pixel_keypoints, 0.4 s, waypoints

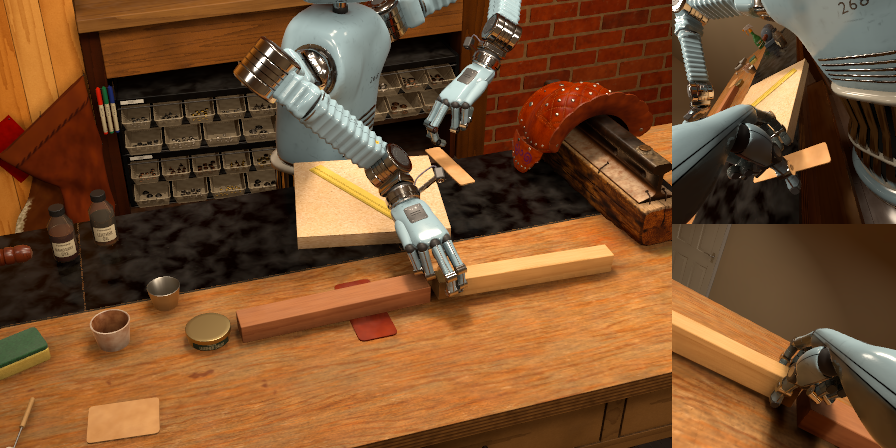R 202 102 1634, 27 88 40, 24 34 -91, 34, tips 17 64 127, 26 116 127, 6 115 127, -10 65 57, -22 63 51. L 263 -211 2064, 14 78 61, 76 -48 45, 60, tips 16 -51 128, 26 -128 128, 7 -127 127, -9 -63 72, -21 -60 62. Camera 1927, -3 -84 -54

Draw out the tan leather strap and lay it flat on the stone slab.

R595496500607576496614589504t500505500i500496500m500495499r500500500l502499500 L609295512618363505592372508t500501500i500499500m500499500r500499499l501500500
